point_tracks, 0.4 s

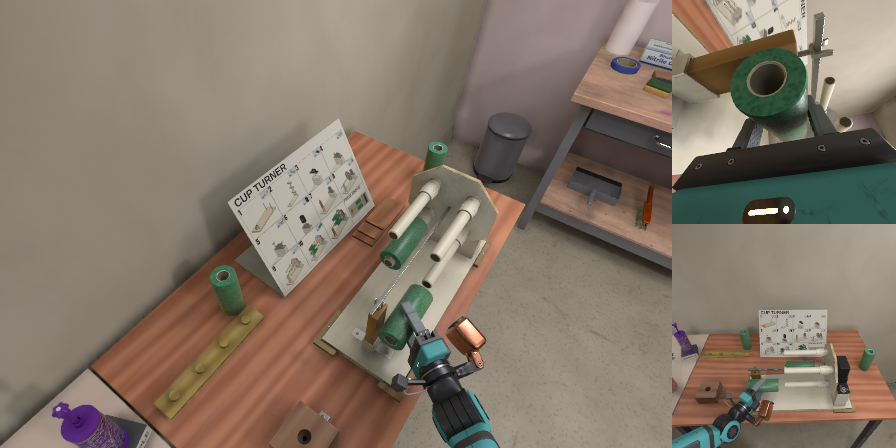R 148 198 889, -35 -70 62, 1 -67 -75, 55. Base. Camera 948, 2 -65 -76
0: (431.4, 365.6, 0.814)
1: (401.4, 323.1, 0.917)
2: (406.2, 305.7, 0.861)
base: (0.000, 0.000, 0.000)

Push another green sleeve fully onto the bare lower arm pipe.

0: (432.3, 360.9, 0.823)
1: (403.4, 318.1, 0.924)
2: (408.4, 301.5, 0.868)
